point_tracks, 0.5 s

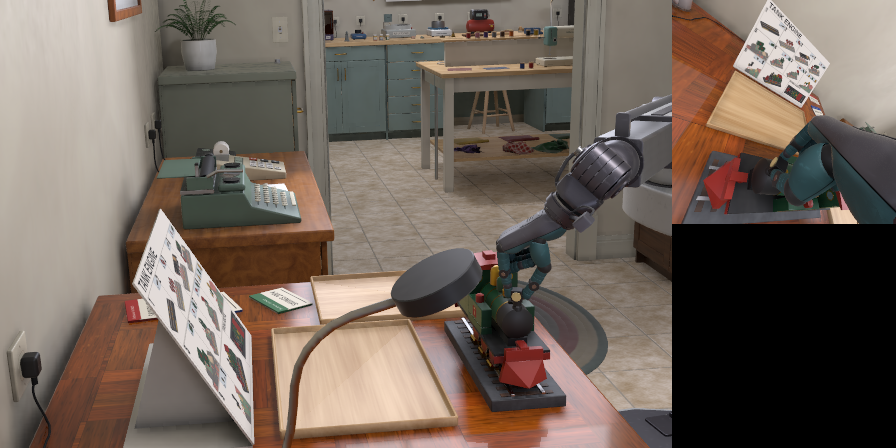R 290 106 1422, 3 94 33, -95 -8 31, 0, tips 16 36 121, 16 63 122, 7 33 70, -8 29 64, -17 31 56. Base. Camera 659, -3 -96 -26
0: (520.9, 218.4, 1.382)
1: (524.1, 290.4, 1.419)
2: (511.4, 289.0, 1.425)
3: (0.016, 0.036, 0.121)
4: (0.016, 0.063, 0.122)
5: (0.007, 0.033, 0.070)
6: (-0.008, 0.029, 0.064)
7: (-0.017, 0.031, 0.056)
base: (0.000, 0.000, 0.000)

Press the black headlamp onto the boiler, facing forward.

0: (521.6, 212.2, 1.381)
1: (524.3, 284.3, 1.418)
2: (511.4, 283.4, 1.423)
3: (0.022, 0.065, 0.105)
4: (0.021, 0.034, 0.111)
6: (-0.008, 0.030, 0.063)
7: (-0.016, 0.031, 0.057)
